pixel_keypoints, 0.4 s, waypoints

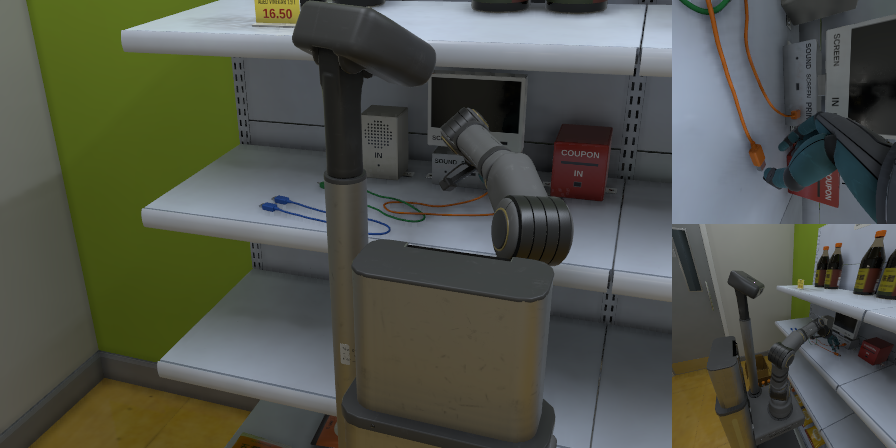R 317 -51 1398, 61 73 32, 1 -42 91, 17, tips 12 19 104, 13 60 106, 5 37 62. Base. Camera 593, -4 -91 -42

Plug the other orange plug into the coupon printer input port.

R626411513670479511667470507t500502500i500496500m500500500 B500500500
